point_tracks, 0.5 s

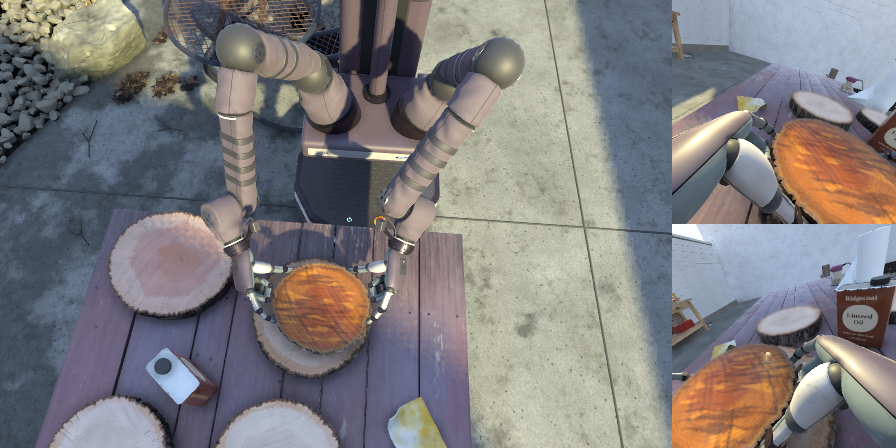R -130 170 1086, 74 47 48, -28 87 -41, 80, tips 9 -21 138, 9 113 138, 6 36 72, -9 34 64, -23 33 57. L 55 171 1087, -73 50 47, -33 -85 40, 82, tips 7 21 138, 10 -116 138, 7 -36 72, -9 -34 64, -22 -33 57. Camera 1151, 0 -42 -91
0: (241.7, 271.6, 1.028)
1: (289.1, 273.1, 1.106)
2: (275.7, 310.8, 1.065)
3: (0.009, -0.021, 0.138)
4: (0.009, 0.113, 0.138)
5: (0.006, 0.036, 0.072)
6: (-0.009, 0.034, 0.064)
7: (-0.023, 0.033, 0.057)
10: (395.2, 270.2, 1.031)
11: (350.0, 273.5, 1.108)
12: (364.3, 311.2, 1.067)
13: (0.007, 0.021, 0.138)
14: (0.010, -0.116, 0.138)
15: (0.007, -0.036, 0.072)
16: (-0.009, -0.034, 0.064)
17: (-0.022, -0.033, 0.057)

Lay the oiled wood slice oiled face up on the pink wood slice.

0: (239.5, 267.1, 1.028)
1: (286.2, 270.8, 1.103)
2: (275.4, 303.1, 1.067)
3: (0.016, -0.015, 0.141)
4: (0.015, 0.098, 0.141)
7: (-0.023, 0.033, 0.058)
10: (385.3, 265.1, 1.030)
11: (341.7, 270.9, 1.104)
12: (353.0, 302.9, 1.068)
13: (0.015, 0.014, 0.141)
14: (0.016, -0.100, 0.143)
16: (-0.009, -0.034, 0.063)
